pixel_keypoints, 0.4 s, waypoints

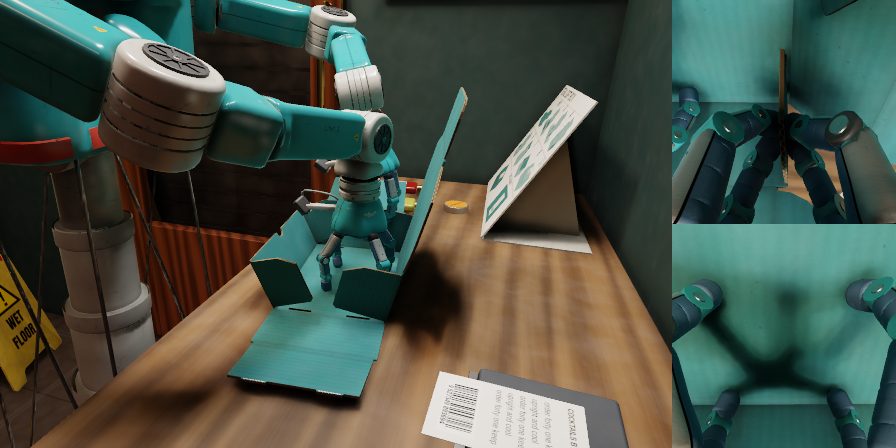R 33 78 714, -1 93 36, 84 -19 50, 96, tips 0 -55 123, 55 0 123, 0 54 123, -55 0 122. L 81 -14 802, 21 93 30, -53 -15 83, 1, tips 0 7 121, 8 0 122, 0 -8 122, -8 0 122. Base. Camera 340, 1 -94 -35

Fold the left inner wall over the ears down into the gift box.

R522476504487600503550571506t500501500i500500502m500502500r500500502 L520399510531498506536499511t500483488i474500480m500526480r528499477 B500500500
